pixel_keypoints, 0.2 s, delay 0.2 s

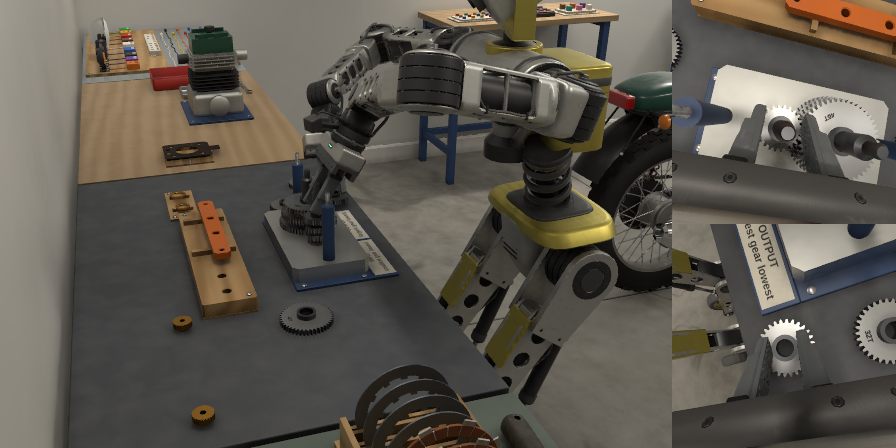R -4 -76 1614, 11 99 -9, -98 10 -16, 25. L -39 -39 1357, -47 85 23, -29 -40 87, 36. Base. Camera 648, -1 -91 -42

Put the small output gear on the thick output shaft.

R496337453498421449488421456 L489369458453450460462468458
